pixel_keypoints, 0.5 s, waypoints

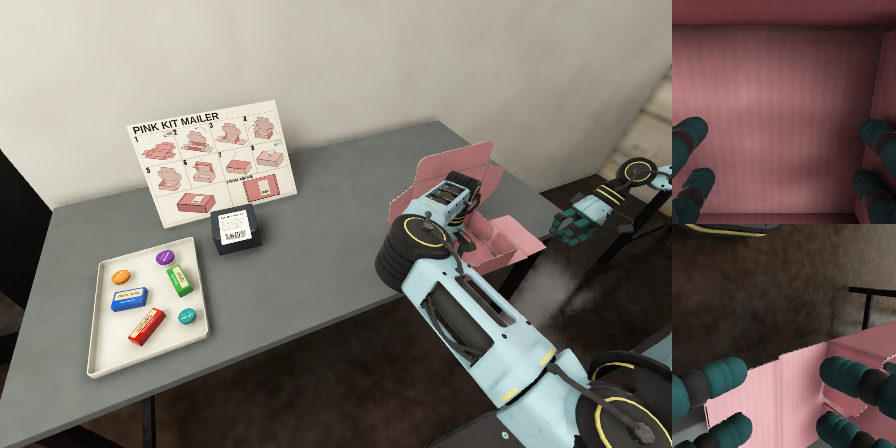R 579 43 847, -53 74 42, -75 -18 -63, 36, tips 19 -26 111, 19 26 110, -19 26 111, -19 -26 110. L 271 83 862, 0 72 70, -92 26 -27, 93, tips 18 54 131, 19 -55 131, -19 -55 131, -19 54 131. Base. Camera 701, 0 -71 -70

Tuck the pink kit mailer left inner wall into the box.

R760472499723527496717522502t500500500i500501500m500501499r500499500 L608511527579566524615547525t500500500i500500500m500500500r500500500 B500500500
